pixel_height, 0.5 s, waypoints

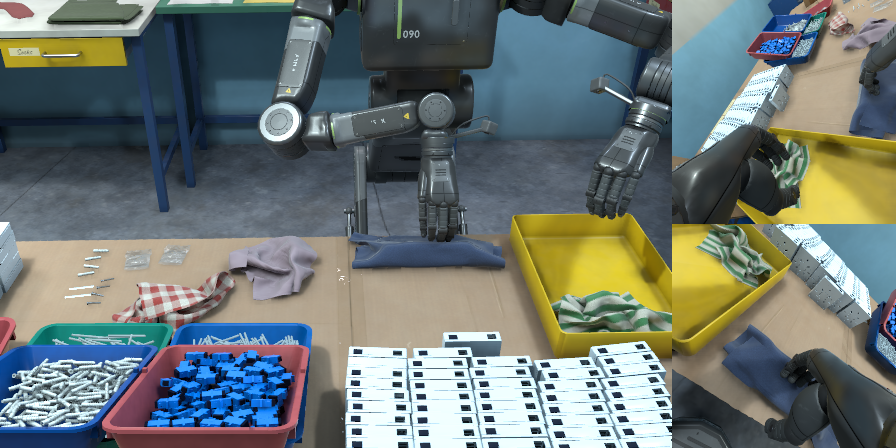R 204 755 1195, 0 98 17, 2 17 -98, 59, tips 15 10 124, 21 84 125, 4 84 125, -13 85 122, -28 87 109. L 459 634 1066, 0 100 0, 69 0 72, 36, tips 15 -21 124, 21 -72 126, 4 -72 125, -12 -72 122, -28 -74 110. Base. Camera 808, -1 53 85, 100 1 0

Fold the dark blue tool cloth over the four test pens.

R441222049500500501501t500500500i500500500m500500500r500500500l500500500 L603202174500500500499t500500500i500500500m500500500r500500500l500500500 B500500500
